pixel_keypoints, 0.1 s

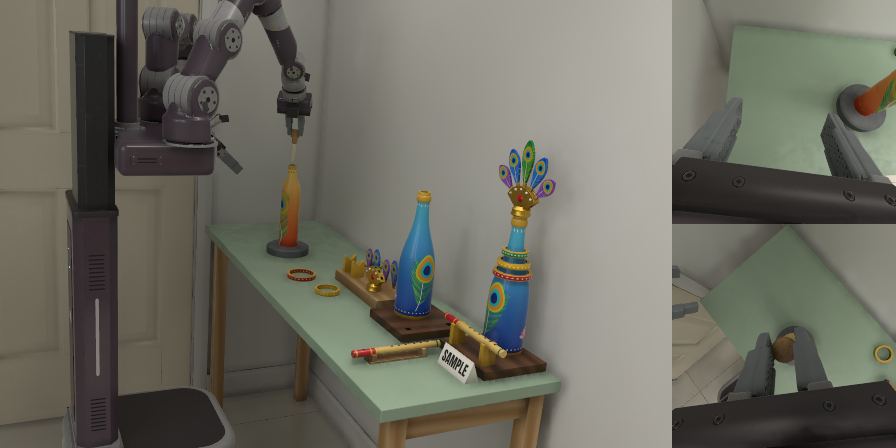R -120 -279 2120, -2 70 72, 99 10 -8, 23. L -327 -187 2325, 66 65 37, 27 25 -93, 82. Base. Camera 1356, 7 -96 -25

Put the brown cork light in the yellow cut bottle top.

R458314501455362501462363502 L373375500401417500397409500 B500500500
